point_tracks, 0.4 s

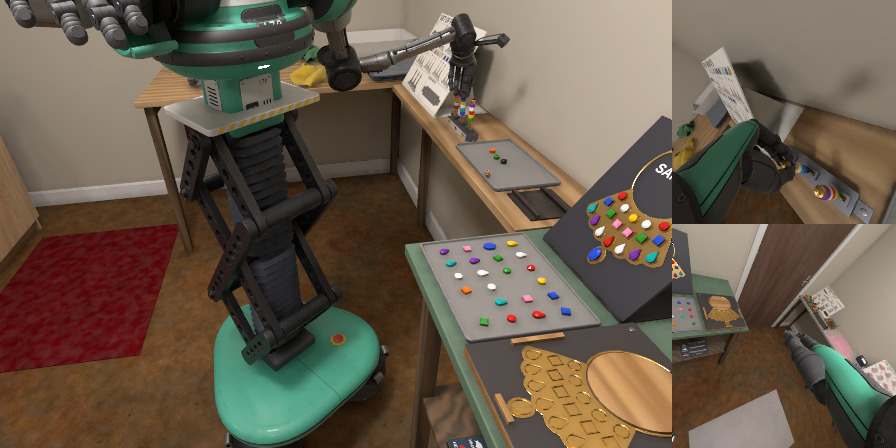R -222 -162 393, 4 83 55, 70 37 -61, 30, tips 55 104 74, 27 143 97, 5 153 102, -18 145 97, -40 123 85. L 390 -395 1328, 3 84 55, -35 52 -78, 6, tips 15 -35 124, 22 -55 126, 4 -56 126, -13 -49 122, -28 -52 110. Base. Camera 1334, -4 -84 -55
0: (29.6, -128.4, 0.327)
1: (77.5, 39.2, 0.409)
2: (96.9, 45.6, 0.378)
3: (0.055, 0.104, 0.074)
4: (0.027, 0.143, 0.097)
5: (0.005, 0.153, 0.102)
6: (-0.018, 0.145, 0.097)
7: (-0.040, 0.123, 0.085)
10: (469.4, 50.5, 1.262)
11: (463.5, 93.5, 1.318)
12: (464.6, 91.0, 1.338)
13: (0.015, -0.035, 0.124)
14: (0.022, -0.055, 0.126)
15: (0.004, -0.056, 0.126)
16: (-0.013, -0.049, 0.122)
17: (-0.028, -0.052, 0.110)
base: (0.000, 0.000, 0.000)

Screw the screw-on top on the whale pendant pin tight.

0: (29.4, -128.5, 0.327)
1: (77.4, 39.0, 0.409)
2: (96.8, 45.5, 0.378)
5: (0.005, 0.153, 0.101)
6: (-0.018, 0.144, 0.098)
10: (470.2, 50.7, 1.261)
11: (462.8, 93.2, 1.322)
12: (466.6, 91.6, 1.333)
13: (0.016, -0.043, 0.122)
14: (0.020, -0.048, 0.124)
15: (0.005, -0.052, 0.123)
17: (-0.027, -0.052, 0.110)
